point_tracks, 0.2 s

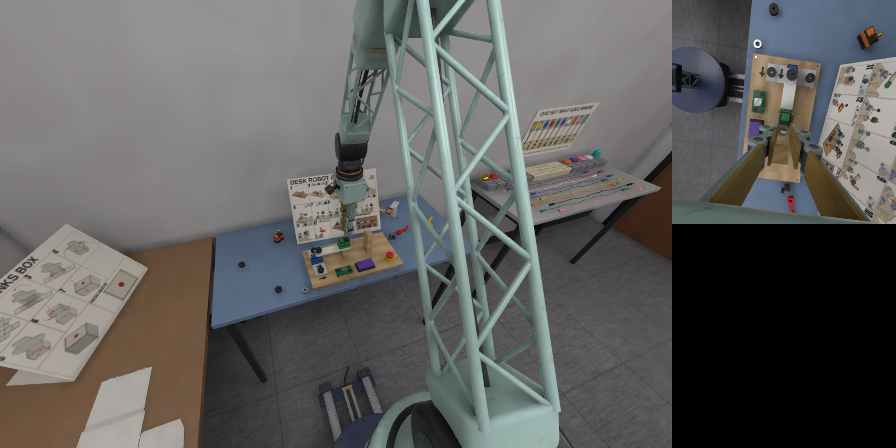R 43 17 957, 0 75 66, -32 -62 71, 22. Base. Camera 826, 0 -75 -66
0: (346.9, 202.9, 0.878)
1: (347.7, 230.7, 0.942)
2: (343.9, 223.9, 0.972)
base: (0.000, 0.000, 0.000)

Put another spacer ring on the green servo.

0: (346.9, 203.9, 0.881)
1: (346.7, 229.8, 0.953)
2: (344.9, 226.6, 0.967)
